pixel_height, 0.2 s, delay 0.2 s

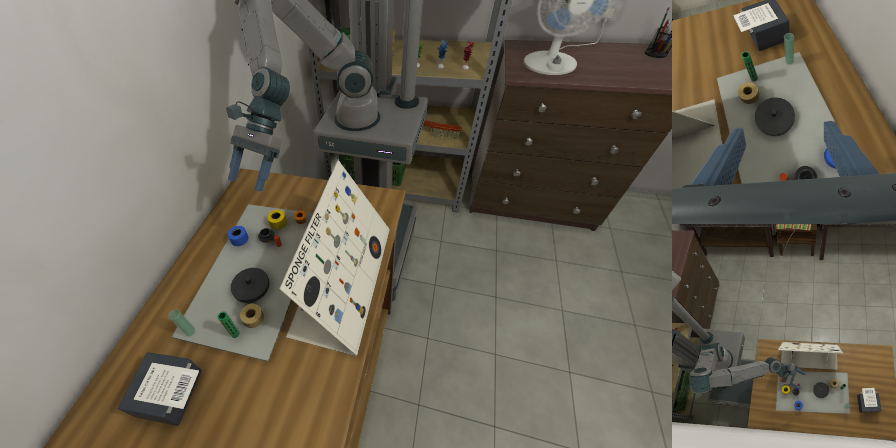R -265 547 636, -36 72 -59, -86 -1 51, 74. Base. Camera 824, -7 75 66, 100 9 0

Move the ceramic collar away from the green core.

R246223206503498498500 B500500500
